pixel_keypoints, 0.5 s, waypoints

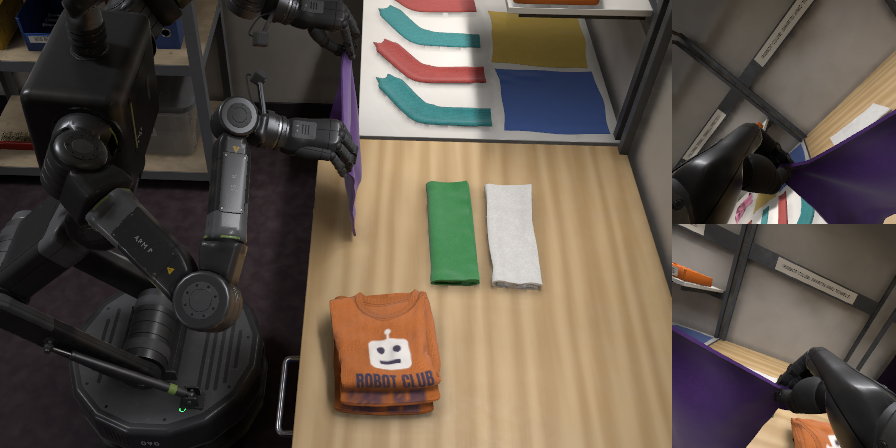R 18 -123 1386, 49 41 77, 87 -16 -47, 0, tips 16 43 125, 22 53 126, 3 49 126, -13 47 122, -28 48 110. L 23 -331 1484, 45 50 74, -89 22 40, 0, tips 16 -42 124, 22 -51 126, 3 -46 125, -13 -47 122, -28 -49 109. Base. Camera 2009, 0 -68 -74

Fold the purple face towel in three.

R467303489490377484501371486t506545471i497474486m503485491r500500500l500500500 L476174523494252516506247515t506458473i496529484m503512493r500500500l500500500 B500500500
